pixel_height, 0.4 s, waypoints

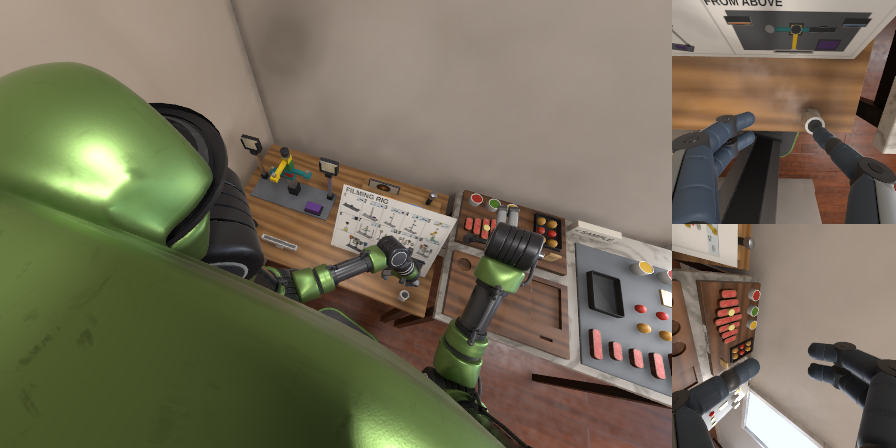R 447 593 288, 49 46 74, -12 -80 58, 46, tips 0 -32 129, 12 31 131, -12 31 131. L 224 902 209, -1 100 1, 91 1 -42, 63, tips 0 41 145, 12 -40 146, -12 -40 147. Base. Camera 1029, 0 90 43, 100 0 0

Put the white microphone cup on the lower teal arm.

R504216453478473485499t500499500i500500500m500499500 L408292104499513499499t500500500i500500501m500500500 B500500500
